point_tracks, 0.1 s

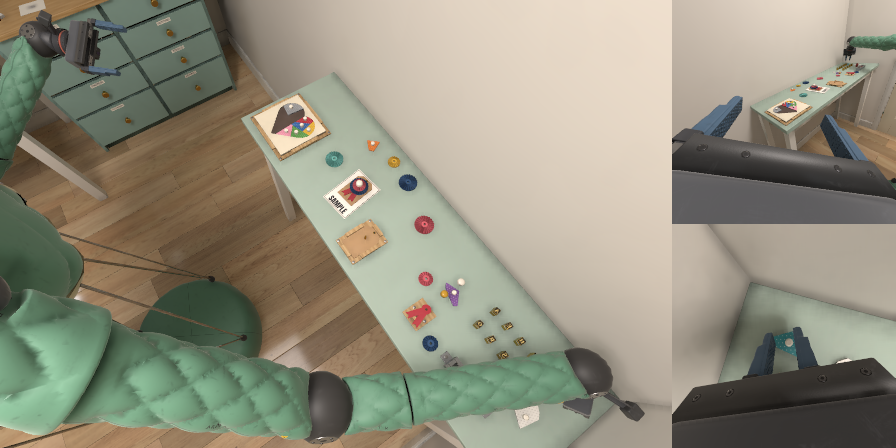R 568 396 786, 47 55 69, -46 82 -34, 27. L -596 -473 922, 99 14 1, -14 99 -1, 110. Base. Camera 936, -1 -38 -92
0: (580.9, 381.8, 0.704)
1: (581.5, 383.7, 0.794)
2: (577.1, 403.6, 0.778)
10: (72.5, 43.3, 0.921)
11: (113.1, 73.1, 0.922)
12: (119.9, 26.1, 0.923)
base: (0.000, 0.000, 0.000)

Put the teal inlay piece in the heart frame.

0: (578.2, 381.8, 0.709)
1: (579.1, 383.7, 0.799)
2: (574.7, 403.5, 0.783)
10: (72.5, 43.4, 0.921)
11: (113.1, 73.1, 0.922)
12: (119.9, 26.1, 0.923)
